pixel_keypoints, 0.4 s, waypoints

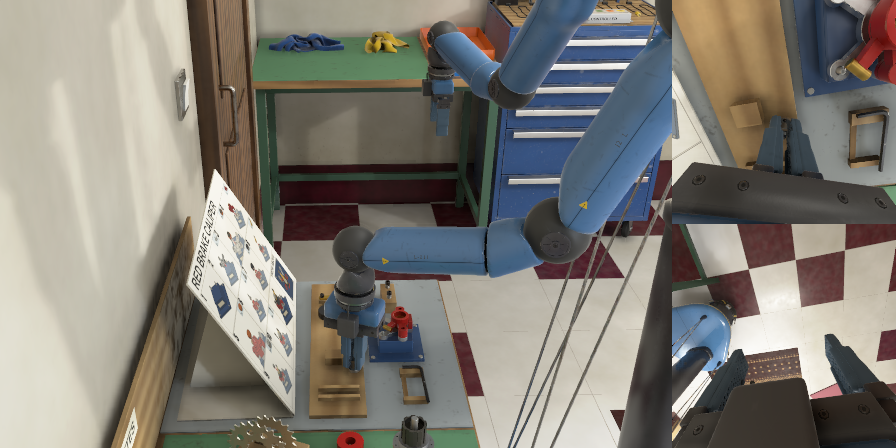R 262 -256 1987, 1 88 47, -3 -47 88, 94. L 32 237 1369, 0 88 47, 94 16 -30, 10. Base. Camera 881, -1 -88 -47

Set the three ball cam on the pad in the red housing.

R603281500 L518602494522690495511686493 B500500500
